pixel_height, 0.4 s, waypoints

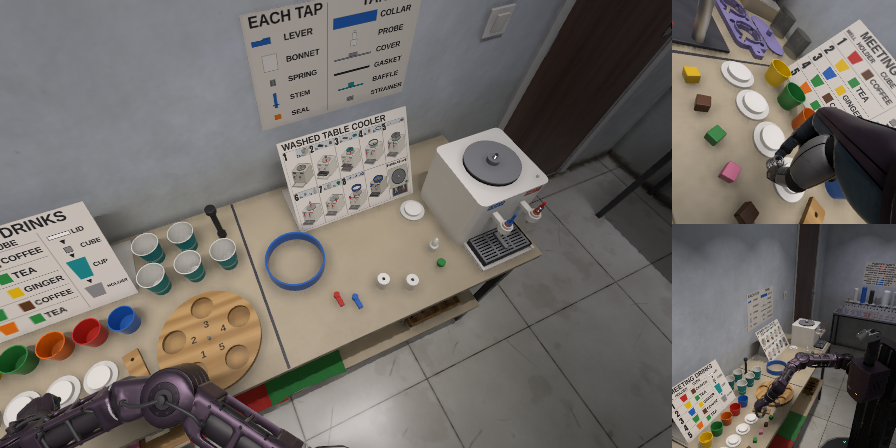R -585 877 42, 0 100 0, -81 0 59, 4, tips 13 27 105, 14 49 106, 6 37 55, -8 35 50, -18 34 45. Base. Camera 988, 2 85 53, 100 -2 0

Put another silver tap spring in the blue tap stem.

R046420132500500500496t501508498i501493498m500500500r500500500l501499501 B500500500
